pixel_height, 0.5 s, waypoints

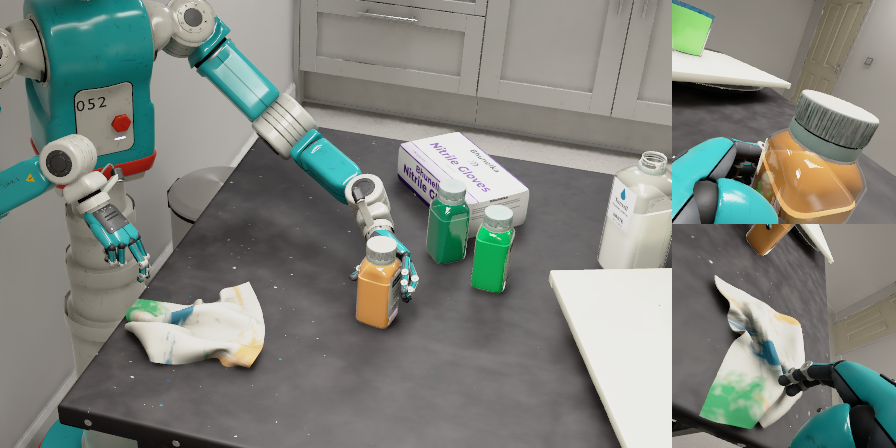R -258 816 1141, 0 100 0, 81 0 -59, 56, tips 10 -2 82, 16 64 83, 4 64 82, -6 27 43, -14 26 39. L 89 828 1135, -40 31 -86, -91 0 42, 63, tips 10 6 82, 14 -68 83, 2 -68 83, -8 -69 81, -19 -67 68. Camera 888, 2 54 84, 100 -3 0

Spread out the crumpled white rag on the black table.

R124265072t500500500r500500500l501500500 L391254076500501499500t500500500i499500500m500500500r500500500l500500500
